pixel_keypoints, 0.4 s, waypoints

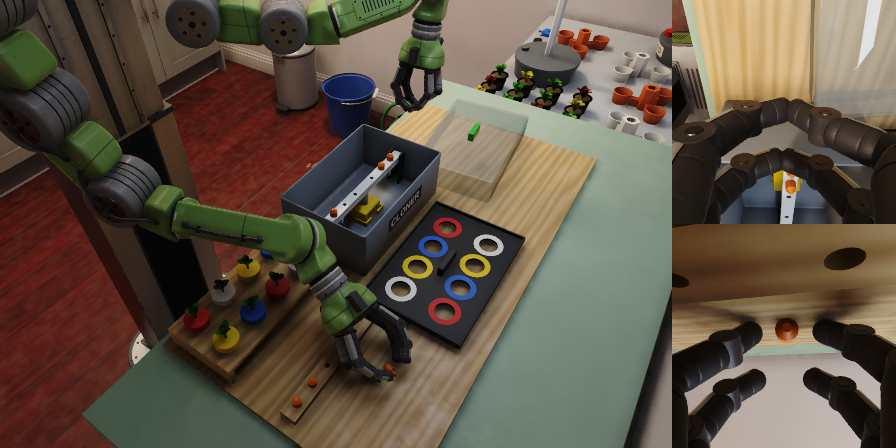R 87 228 811, 60 80 -1, 71 -52 48, 31, tips 18 -21 146, 18 26 146, -18 21 147, -18 -21 147. L 172 -265 1121, -8 82 57, 82 38 -43, 0, tips 18 8 142, 18 -2 143, -18 -6 142, -18 4 142. Base. Camera 774, -3 -71 -71

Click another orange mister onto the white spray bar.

R510619499546720504561696496t500506500i500493500m500492500r500508500 L585241500581325499570320501t500506502i500495503m500497503r500504503 B500500500
